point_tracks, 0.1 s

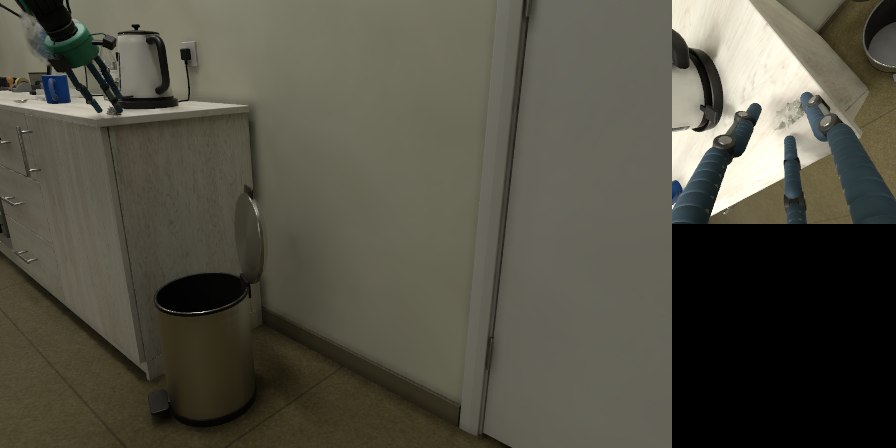R -592 -318 1244, 17 60 78, 72 46 -51, 58. Camera 924, -1 -95 -32
0: (83.4, 62.5, 1.151)
1: (103.0, 97.2, 1.264)
2: (117.2, 107.0, 1.224)

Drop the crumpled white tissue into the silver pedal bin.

0: (84.3, 65.0, 1.154)
1: (103.8, 99.1, 1.268)
2: (118.1, 109.1, 1.228)
